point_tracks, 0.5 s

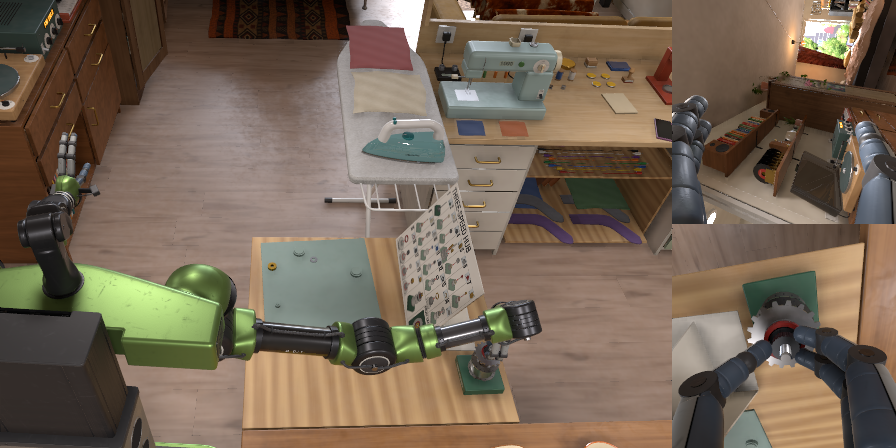R 402 320 1562, -7 70 71, 0 71 -70, 19, tips 0 -19 146, 12 17 147, -12 17 147. L -699 -191 1637, 5 -90 43, -6 43 90, 126, tips 0 75 145, 12 -74 147, -12 -74 147. Base. Camera 2203, 7 -70 -71
0: (502.7, 319.3, 1.477)
1: (489.2, 340.2, 1.576)
2: (491.9, 353.2, 1.548)
3: (0.000, -0.019, 0.146)
4: (0.012, 0.017, 0.147)
5: (-0.012, 0.017, 0.147)
10: (66.6, 191.4, 1.585)
11: (85.7, 166.5, 1.703)
12: (68.0, 137.6, 1.572)
13: (0.000, 0.075, 0.145)
14: (0.012, -0.074, 0.147)
15: (-0.012, -0.074, 0.147)
base: (0.000, 0.000, 0.000)

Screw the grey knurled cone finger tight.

0: (502.7, 319.1, 1.476)
1: (490.3, 342.9, 1.569)
2: (490.5, 349.7, 1.554)
3: (0.000, -0.011, 0.143)
4: (0.012, 0.011, 0.145)
5: (-0.012, 0.008, 0.145)
10: (66.6, 191.4, 1.585)
11: (85.7, 166.5, 1.703)
12: (67.9, 137.5, 1.572)
